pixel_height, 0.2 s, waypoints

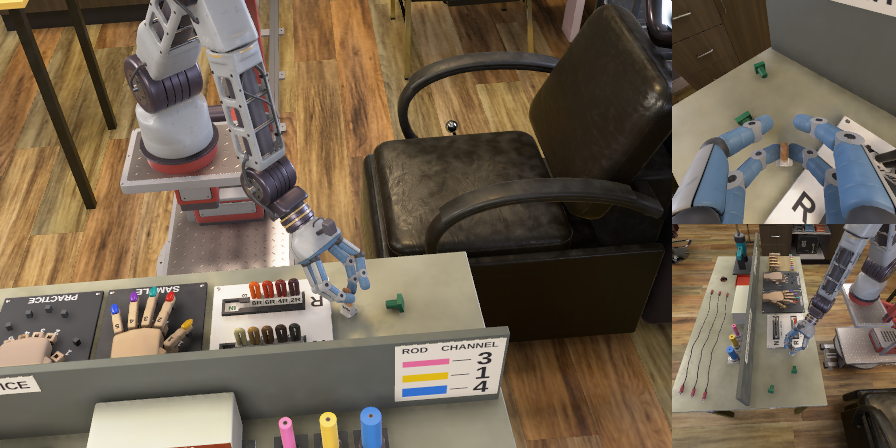R -28 1015 877, 55 66 -50, -68 0 -74, 22, tips 18 -19 147, 18 19 147, -18 10 144, -18 -10 144. Camera 1077, -4 69 72, 100 5 0

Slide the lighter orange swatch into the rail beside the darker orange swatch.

R347266126500500500501t500500500i500499499m500488495r500511495
